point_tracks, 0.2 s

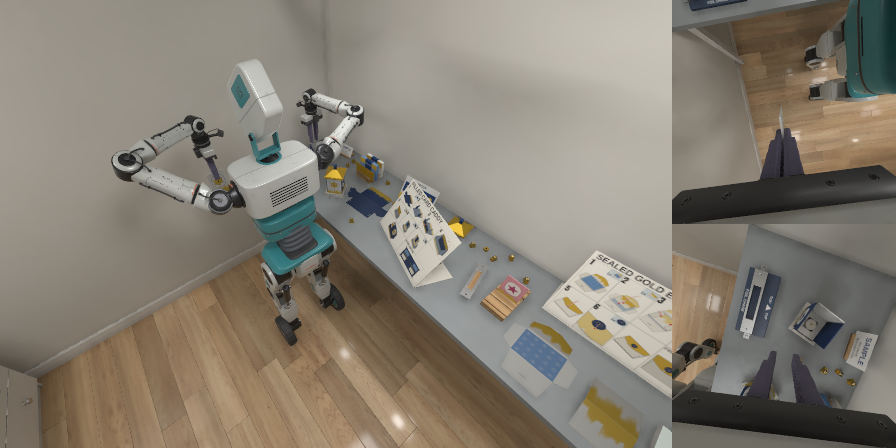R -133 -511 1690, 3 68 73, 68 -56 48, 29. L -562 -225 1316, 3 69 72, 61 56 -56, 2. Base. Camera 1909, -3 -69 -72
0: (311.1, 119.4, 1.602)
1: (310.1, 140.0, 1.678)
2: (315.9, 136.7, 1.702)
10: (206.1, 153.0, 1.229)
11: (216.2, 176.3, 1.310)
12: (214.5, 174.2, 1.322)
base: (0.000, 0.000, 0.000)

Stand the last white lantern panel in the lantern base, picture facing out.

0: (306.6, 119.0, 1.555)
1: (306.2, 140.5, 1.629)
2: (311.3, 136.8, 1.656)
10: (206.1, 153.0, 1.229)
11: (216.1, 176.2, 1.311)
12: (214.6, 174.2, 1.322)
